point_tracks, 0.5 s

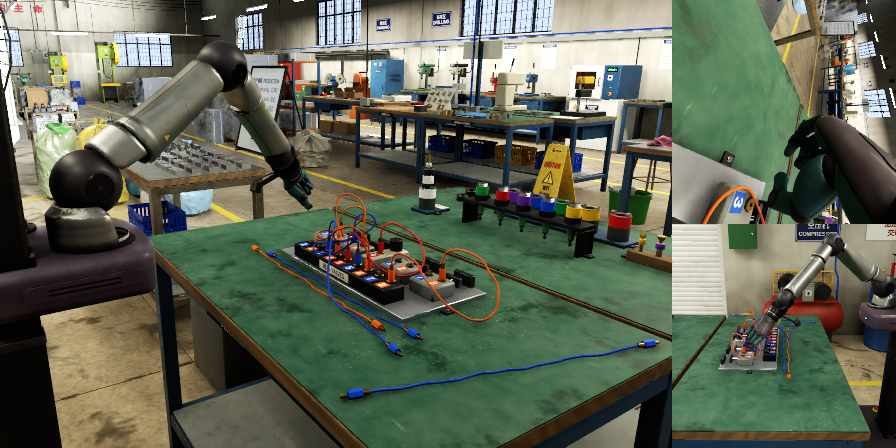R -80 -47 1598, 54 73 40, -33 -26 91, 11, tips 18 29 107, 18 66 108, 6 43 74, -9 40 66, -22 39 59. Base. Camera 510, 0 -96 -27
0: (283.2, 174.8, 1.550)
1: (308.8, 207.9, 1.584)
2: (305.8, 205.5, 1.612)
3: (0.018, 0.029, 0.107)
4: (0.018, 0.066, 0.108)
5: (0.006, 0.043, 0.074)
6: (-0.009, 0.040, 0.066)
7: (-0.022, 0.039, 0.059)
base: (0.000, 0.000, 0.000)

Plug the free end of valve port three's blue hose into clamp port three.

0: (259.0, 167.0, 1.444)
1: (282.3, 205.3, 1.484)
2: (278.6, 202.9, 1.509)
3: (0.018, 0.029, 0.106)
4: (0.018, 0.064, 0.108)
5: (0.007, 0.043, 0.075)
6: (-0.010, 0.040, 0.066)
7: (-0.021, 0.039, 0.059)
